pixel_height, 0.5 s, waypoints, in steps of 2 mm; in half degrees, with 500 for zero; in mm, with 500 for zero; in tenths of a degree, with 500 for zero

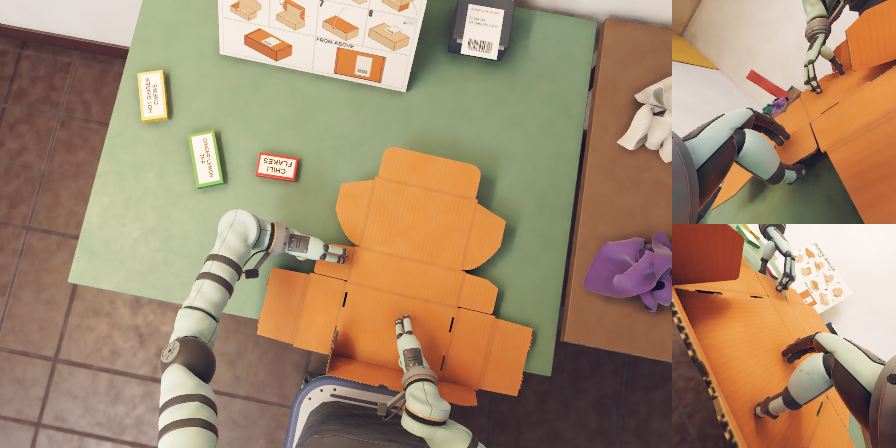R 136 1363 7, 4 98 20, -15 -19 97, 70, tips 13 -2 104, 18 81 105, 3 80 106. L -16 1349 178, 50 86 -7, -85 50 13, 40, tips 13 -13 104, 18 -65 105, 4 -66 105. Base. Camera 2160, 0 98 18, 100 0 0

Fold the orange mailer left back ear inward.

R404340392480500504499t500502501i500500500m500501500 L338256409500504504501t500500500i500500500m500500500 B500500500
